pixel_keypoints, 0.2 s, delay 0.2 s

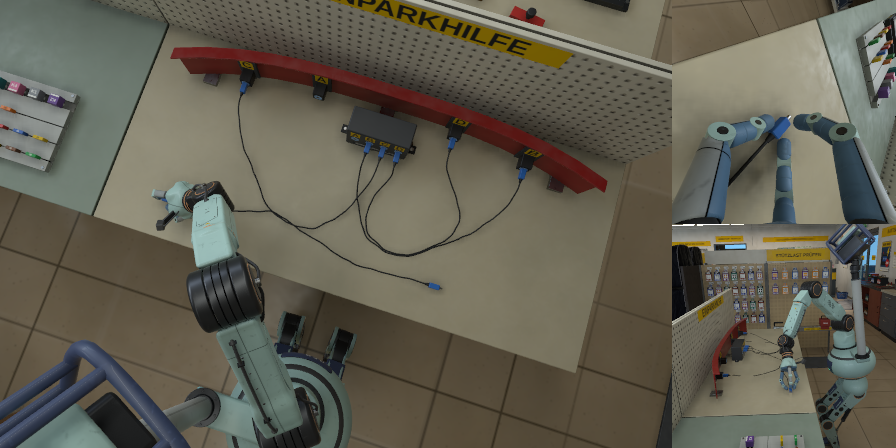R -450 -67 1187, -69 -7 73, -14 -97 -22, 27, tips 0 -21 147, 18 11 147, -18 11 147. Base. Camera 1193, 0 -13 -99

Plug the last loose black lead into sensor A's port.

R352464508334476508330447506t500500500i500500500m500500500
